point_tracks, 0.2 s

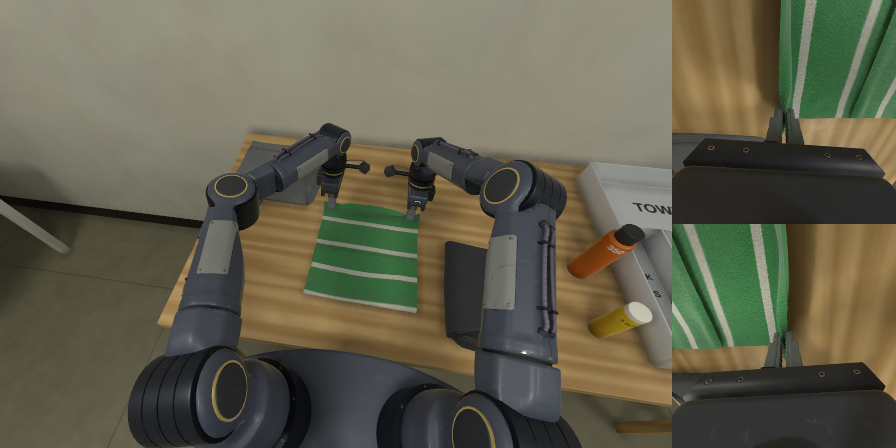R 224 -28 912, -2 67 74, 19 -72 66, 5. L -11 -65 937, -3 67 74, -19 72 -67, 4. Base. Head 8 55. Camera 781, 0 -57 -82
0: (418.6, 183.2, 0.823)
1: (409.3, 216.8, 0.904)
2: (409.6, 211.0, 0.920)
10: (332.2, 171.0, 0.849)
11: (330.7, 204.7, 0.929)
12: (332.3, 199.4, 0.945)
base: (0.000, 0.000, 0.000)
head: (0.139, 0.959)

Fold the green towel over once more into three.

0: (419.4, 183.3, 0.808)
1: (410.1, 216.9, 0.890)
2: (410.3, 211.6, 0.905)
10: (331.4, 170.9, 0.832)
11: (330.1, 204.7, 0.915)
12: (331.6, 199.6, 0.929)
head: (0.137, 0.959)
